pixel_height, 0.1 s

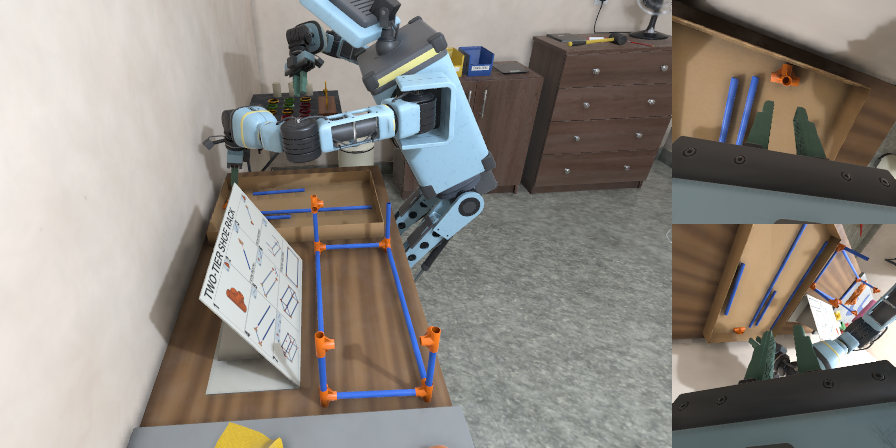R -138 439 1498, 2 71 -71, 73 -49 -48, 23. L -355 654 1266, -20 98 5, -14 -8 99, 26. Base. Camera 770, -2 55 83, 100 3 0

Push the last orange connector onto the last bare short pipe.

R299090332499501499500 L228186087491498503500 B500500500
